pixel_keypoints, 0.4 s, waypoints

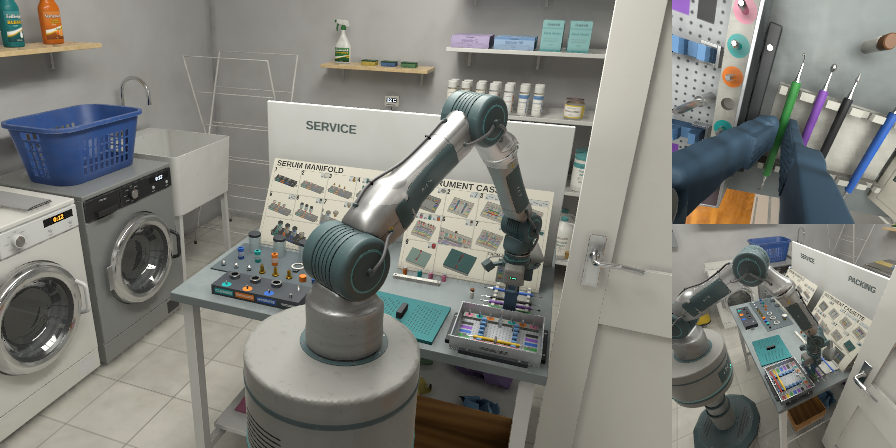R 465 226 1529, 1 91 42, 35 -39 85, 8. Base. Camera 786, 2 -93 -37

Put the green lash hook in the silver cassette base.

R677568501670632499671621503 B500500500
